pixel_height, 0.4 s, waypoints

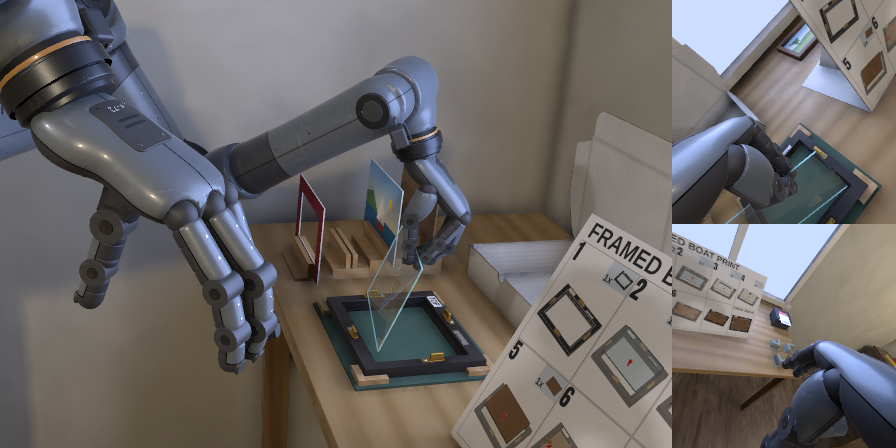R -90 246 490, 0 100 0, 93 0 -36, 96, tips 17 -13 122, 29 106 123, 6 107 125, -18 107 121. L 129 442 1057, -34 94 -3, -94 -34 2, 0, tips 17 -37 123, 24 -50 125, 6 -50 124, -13 -49 121. Base. Camera 587, 2 35 94, 100 -5 0

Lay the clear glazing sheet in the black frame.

R170307341t500500500 L417267131500497500501t502480492i499511495m500504498r500504499 B500500500
